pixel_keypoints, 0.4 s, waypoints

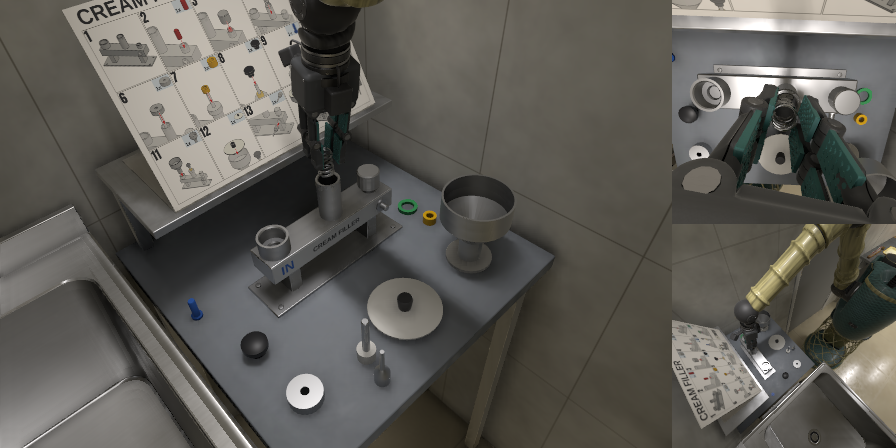R -18 -115 751, -3 67 75, 89 -32 33, 23. Camera 666, -7 -72 -69

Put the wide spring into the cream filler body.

R490286500477393504499383501
